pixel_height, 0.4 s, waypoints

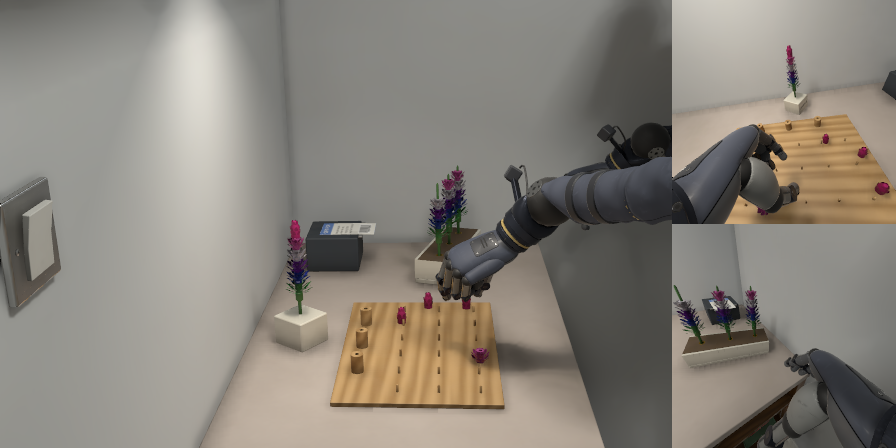R 441 548 1706, -45 86 -22, -49 -3 87, 96, tips 15 -12 123, 21 106 124, 4 106 125, -13 107 122, -28 104 102. L 181 547 1325, -8 90 42, 98 0 19, 22, tips 15 -21 124, 15 -72 125, 6 -43 74, -10 -40 66, -22 -39 59. Camera 652, -1 30 95, 100 5 0

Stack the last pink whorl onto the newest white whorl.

R564216104500500500500t500500500i500500500 L479330062500486500499t500500500i500501500m500500500r500500499l500500500
